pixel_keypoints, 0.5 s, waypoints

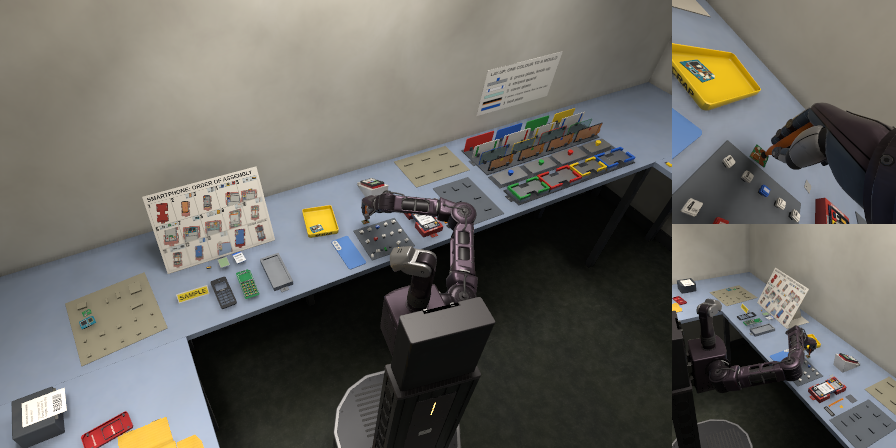R 123 -39 1954, -3 58 81, -45 -73 51, 0, tips 13 34 104, 22 48 107, 5 45 106, -9 36 47, -18 35 43. Base. Camera 2276, 1 -70 -72

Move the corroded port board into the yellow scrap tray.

R504455500503486500501481500t501512495i497491497m500495498r500500500l500500500
